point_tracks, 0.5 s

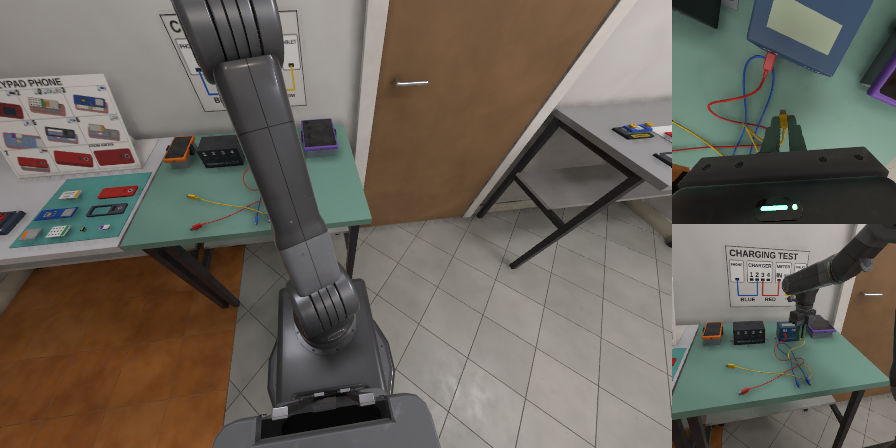R -206 -219 769, -1 60 80, 82 -45 35, 11. Base. Camera 1395, 0 -60 -80
0: (266.9, 126.0, 0.673)
1: (271.0, 160.7, 0.764)
2: (279.2, 157.6, 0.774)
base: (0.000, 0.000, 0.000)

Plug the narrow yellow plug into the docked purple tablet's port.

0: (308.9, 121.3, 0.695)
1: (308.4, 154.5, 0.789)
2: (315.7, 153.5, 0.793)
